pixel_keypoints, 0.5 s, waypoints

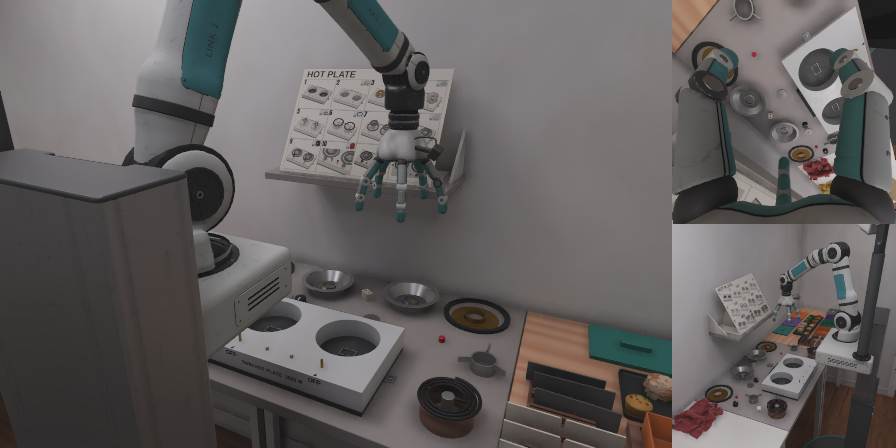R 132 -46 919, 1 94 34, -90 -14 41, 156, tips 0 -86 147, 81 -27 147, 50 69 147, -50 69 147, -81 -27 147. Base. Camera 609, -1 -94 -33

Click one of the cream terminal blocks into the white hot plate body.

R533339481566431515497429450t500515500i481507500m488483500r512483500l519507500
